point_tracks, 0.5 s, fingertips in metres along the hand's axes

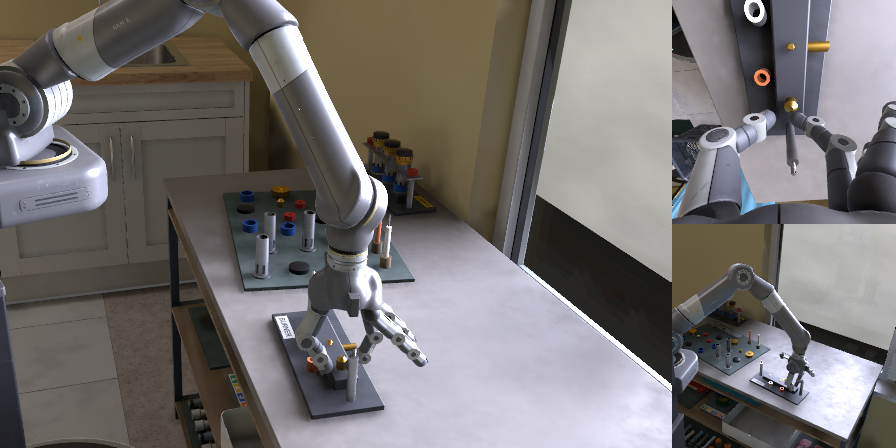R 6 218 1197, -6 91 42, 98 -3 21, 19, tips 0 -24 176, 30 124 157, 0 19 178, -30 125 157. Base. Camera 759, 6 -91 -42
0: (343.5, 294.0, 1.147)
1: (326.7, 360.0, 1.193)
2: (350.7, 358.2, 1.201)
3 thumb: (0.000, -0.024, 0.176)
4 index: (0.030, 0.124, 0.157)
5 middle: (0.000, 0.019, 0.178)
6 ring: (-0.030, 0.125, 0.157)
base: (0.000, 0.000, 0.000)

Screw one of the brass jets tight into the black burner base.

0: (347.0, 293.8, 1.149)
1: (329.4, 359.8, 1.194)
2: (354.7, 357.9, 1.203)
3 thumb: (0.000, -0.023, 0.176)
5 middle: (0.000, 0.021, 0.178)
